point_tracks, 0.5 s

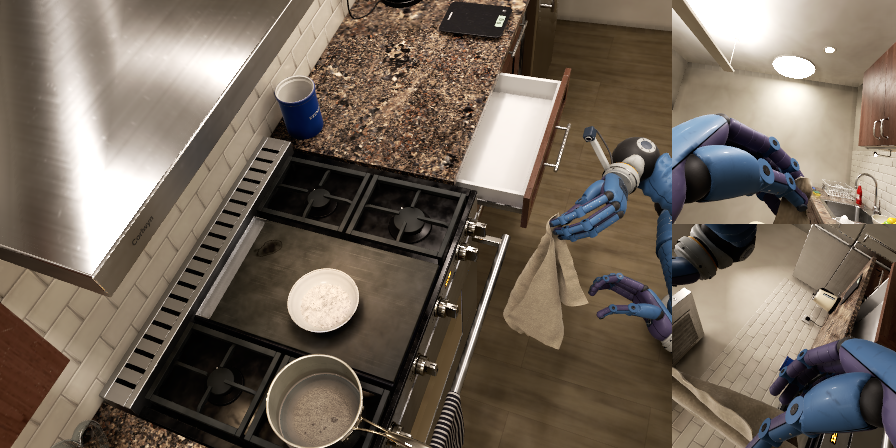R 542 156 1280, -99 -12 -7, 6 -81 59, 49, tips 15 9 144, 23 73 142, 6 74 142, -11 74 138. L 403 1 1145, -84 54 10, -5 -26 96, 0, tips 13 -37 143, 23 -46 142, 6 -48 142, -10 -42 138. Camera 2310, -17 -59 -79
0: (657.0, 306.3, 1.288)
1: (604.1, 314.9, 1.260)
2: (597.5, 285.0, 1.301)
3: (0.015, 0.009, 0.144)
4: (0.023, 0.073, 0.142)
5: (0.006, 0.074, 0.142)
6: (-0.011, 0.074, 0.138)
10: (614.2, 187.8, 1.133)
11: (554.0, 221.9, 1.155)
12: (558.2, 224.8, 1.135)
13: (0.013, -0.037, 0.143)
14: (0.023, -0.046, 0.142)
15: (0.006, -0.048, 0.142)
16: (-0.010, -0.042, 0.138)

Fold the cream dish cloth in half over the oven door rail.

0: (633.6, 304.7, 1.287)
1: (579.7, 311.6, 1.260)
2: (574.6, 285.0, 1.297)
3: (0.015, 0.014, 0.145)
4: (0.023, 0.069, 0.142)
5: (0.006, 0.071, 0.142)
6: (-0.011, 0.070, 0.138)
10: (614.2, 187.7, 1.133)
11: (554.0, 221.9, 1.155)
12: (558.3, 224.8, 1.135)
13: (0.016, -0.056, 0.140)
14: (0.021, -0.037, 0.138)
15: (0.006, -0.041, 0.139)
16: (-0.010, -0.041, 0.138)
